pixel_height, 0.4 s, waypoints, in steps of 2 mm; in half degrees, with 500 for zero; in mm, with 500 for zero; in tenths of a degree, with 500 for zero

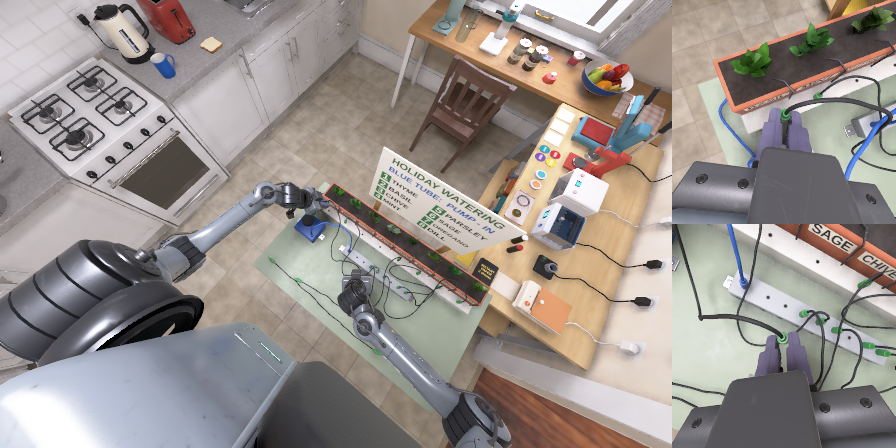R 90 865 88, 20 88 44, 98 -21 -4, 11. L -43 844 366, 53 82 23, 37 2 -93, 10. Base. Camera 1891, 0 95 31, 100 0 0

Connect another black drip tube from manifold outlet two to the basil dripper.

R363266498520521516495 L324204498500497495490 B500500500
